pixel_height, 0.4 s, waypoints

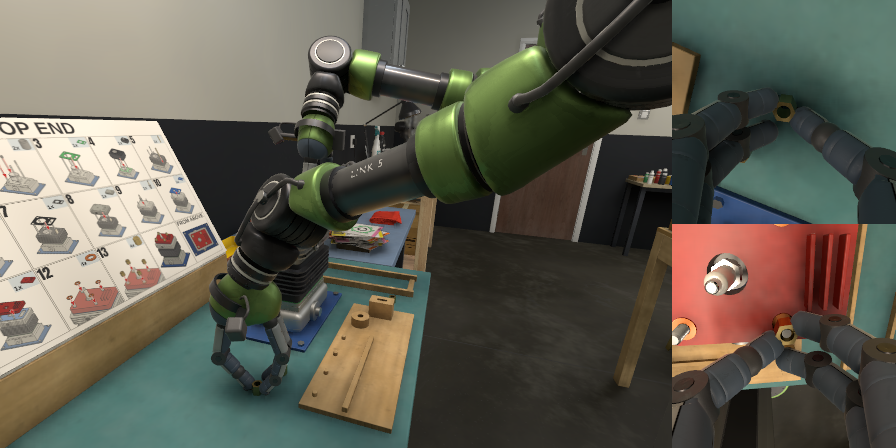R -34 139 607, -2 99 12, 22 -11 97, 0, tips 0 -9 145, 12 13 148, -12 1 143. L -95 335 402, 11 99 -5, -99 11 -2, 7, tips 0 13 146, 12 -12 147, -12 -11 146. Base. Camera 354, 1 27 96, 100 -4 0

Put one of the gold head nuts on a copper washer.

R311205212500564500500t500506498i500487495m500497499 L256367033500500500499t500500500i500501499m500501500 B500500500
